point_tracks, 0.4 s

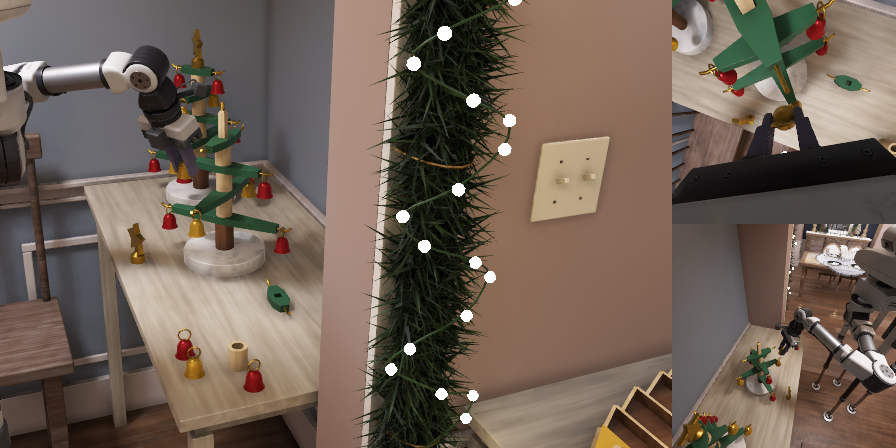R -293 -110 1557, 18 72 67, 83 26 -50, 28. Base. Camera 800, 4 -91 -41
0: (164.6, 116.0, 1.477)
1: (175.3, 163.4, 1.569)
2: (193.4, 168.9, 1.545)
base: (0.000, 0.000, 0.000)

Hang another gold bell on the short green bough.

0: (177.5, 111.6, 1.462)
1: (187.8, 160.7, 1.550)
2: (197.1, 162.3, 1.543)
